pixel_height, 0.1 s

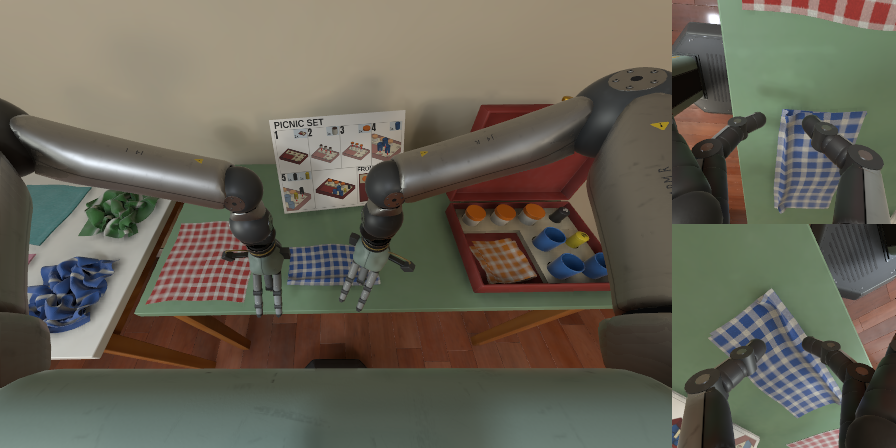R 84 587 271, 0 100 1, -47 1 -88, 35, tips 0 -27 145, 23 103 129, 0 25 146, -23 103 129. L -159 598 261, -1 100 -1, -1 1 100, 35, tips 0 27 145, 23 -102 129, 0 -25 147, -23 -102 129. Base. Head 0 54. Camera 669, 0 81 58, 100 0 0

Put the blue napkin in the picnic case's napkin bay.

R364264087500518501501t500499500i500500500m500501500r500500500 L270270072500500500501t500500500i500500500m500500500r500500500 B500500500
